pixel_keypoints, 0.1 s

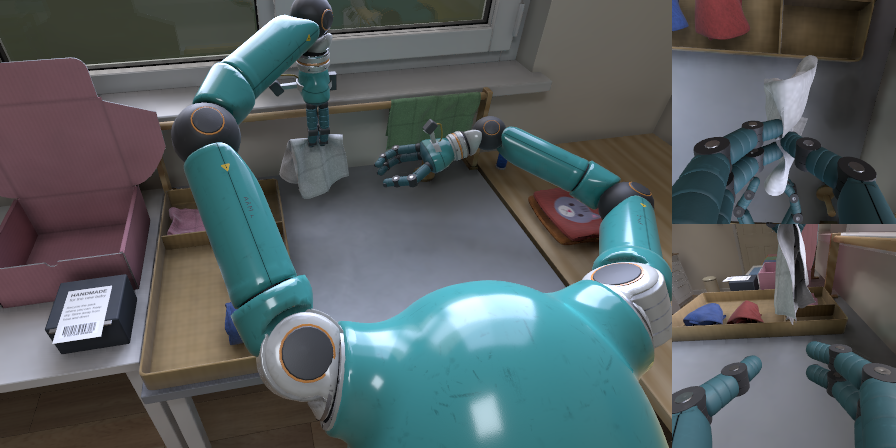R 110 -109 1007, -93 36 7, -19 -64 74, 39, tips 0 -29 146, 12 28 147, -12 27 147. L -40 -173 934, 1 75 66, -20 -64 74, 0, tips 0 6 143, 12 -7 145, -12 -7 146. Base. Camera 721, 0 -76 -65

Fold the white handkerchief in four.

R594389496546433493538408498t500500500i500500500m500500500 L477286500t500492497i500507497m500508497 B500500500
